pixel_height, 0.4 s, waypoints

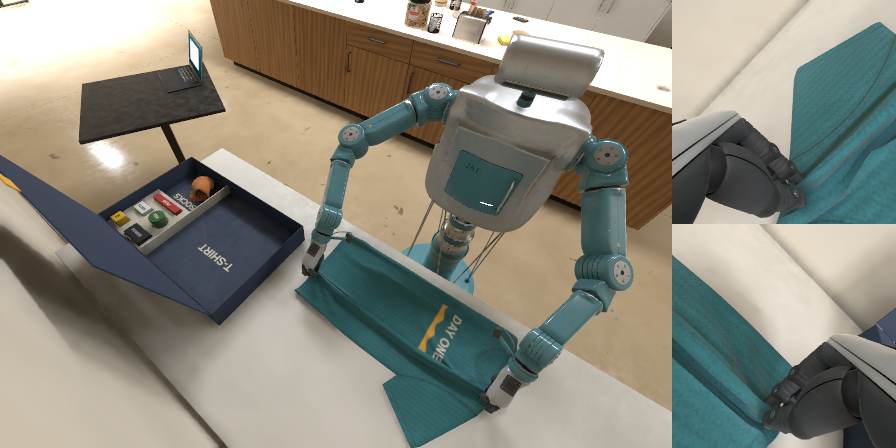R -64 942 536, 0 100 0, -62 0 -79, 0, tips 16 38 125, 23 51 126, 4 51 126. L 421 941 153, 0 100 0, 62 -1 79, 0, tips 15 -36 126, 23 -51 126, 4 -51 126. Base. Camera 980, 1 78 62, 100 -1 0

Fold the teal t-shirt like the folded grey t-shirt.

R317261078504500497500t502531486i496481491m501490495 L494386079504500497500t503468486i496520491m501510495
